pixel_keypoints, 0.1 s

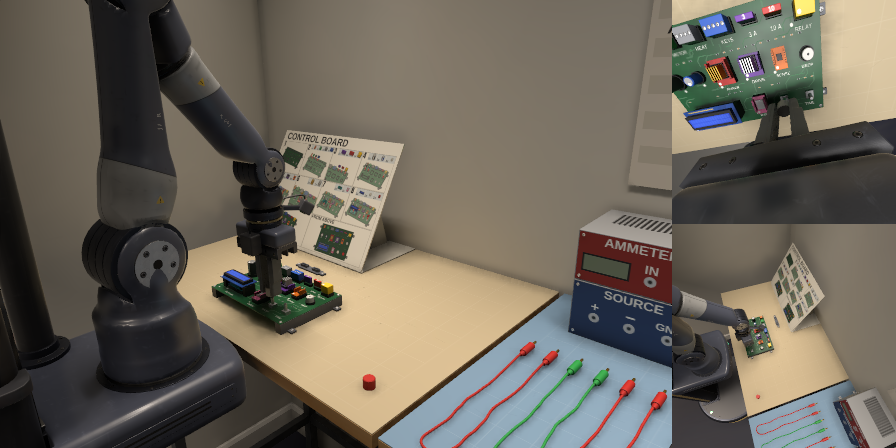R -120 115 938, 5 95 32, 74 18 -64, 17. Base. Camera 1315, -4 -95 -32

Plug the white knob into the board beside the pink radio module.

R428500500430589494438594506 B500500500
